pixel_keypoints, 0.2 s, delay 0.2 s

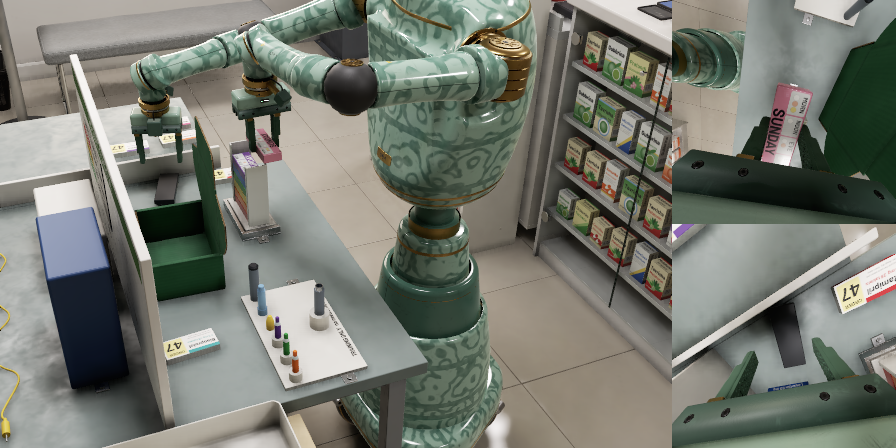R -412 -158 1938, -1 83 55, 100 -3 6, 76. L -150 -168 1712, 1 84 55, -92 22 -32, 39. Base. Camera 1023, 1 -84 -55

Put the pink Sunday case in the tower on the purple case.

R320330500 L408291532400371532422365530 B500500500
